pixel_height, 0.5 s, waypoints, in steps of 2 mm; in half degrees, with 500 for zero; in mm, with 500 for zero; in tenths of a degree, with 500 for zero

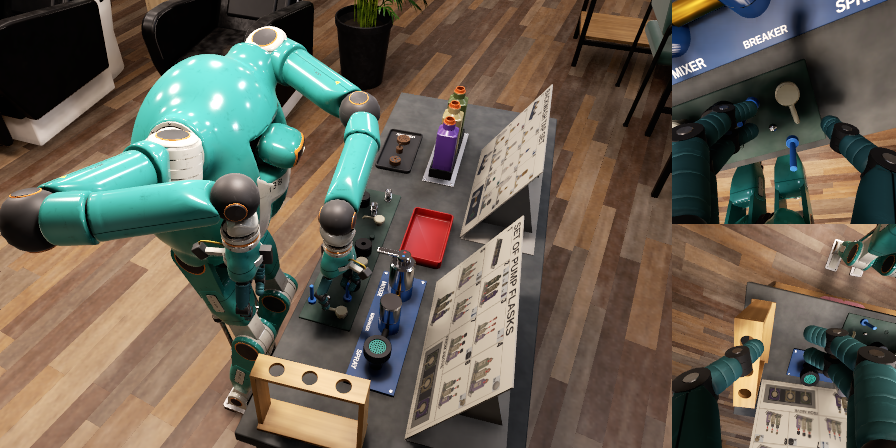R -147 774 629, 0 100 0, 5 0 100, 36, tips 0 -27 145, 12 26 147, -12 26 147. L 8 985 823, 1 100 3, -65 3 -76, 58, tips 0 43 146, 12 -32 147, -12 -32 147. Base. Camera 1866, 0 69 73, 100 0 0

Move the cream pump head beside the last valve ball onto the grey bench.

R250299546500500500499t500500500i500500500m500499500 L339295440500549499486t500489499i500504499m500504499 B500500500
